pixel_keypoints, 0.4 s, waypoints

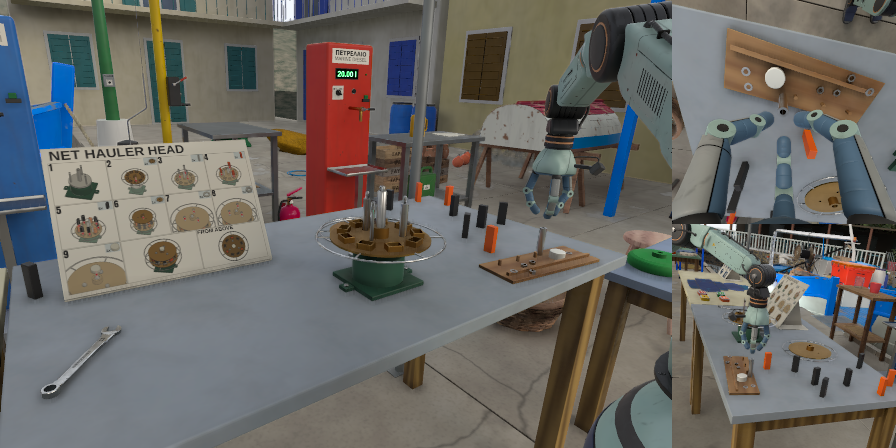R 506 -33 1036, -3 95 31, -97 5 -24, 28, tips 0 -22 147, 19 11 146, -19 11 147. Base. Camera 403, 2 -95 -31

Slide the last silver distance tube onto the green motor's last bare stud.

R713436516711507515697508517t500500500i500500501m500500501
